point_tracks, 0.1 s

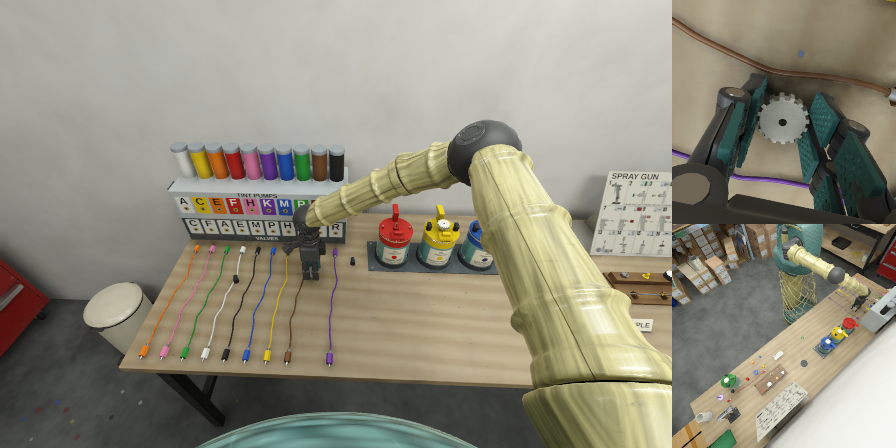R -81 156 995, 0 73 68, 4 -68 73, 38. Base. Camera 819, 0 -73 -68
0: (309.1, 244.8, 0.913)
1: (310.2, 275.9, 0.974)
2: (312.0, 262.3, 1.016)
base: (0.000, 0.000, 0.000)

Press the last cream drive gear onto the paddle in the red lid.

0: (309.0, 243.3, 0.909)
1: (310.2, 273.4, 0.973)
2: (311.8, 262.1, 1.008)
